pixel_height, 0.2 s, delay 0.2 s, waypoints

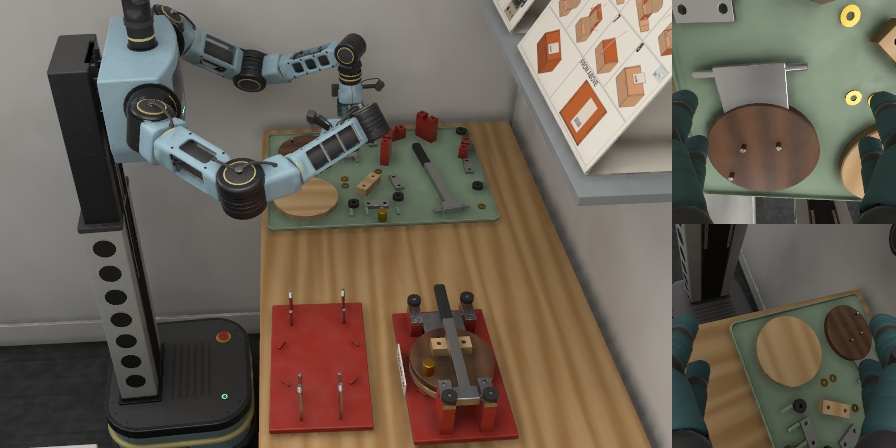R -63 1014 1541, -58 62 52, 31 -42 85, 112, tips 19 -66 131, 19 66 131, -19 66 131, -19 -66 131. L 32 1162 1884, 0 100 0, 12 0 -99, 112, tips 19 66 131, 19 -66 131, -19 -66 131, -19 66 131. Base. Camera 1282, 0 63 78, 100 0 0

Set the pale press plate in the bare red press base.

R312135272467483493500i500500500m500500500r500500500 L349123119500500500500 B500500500
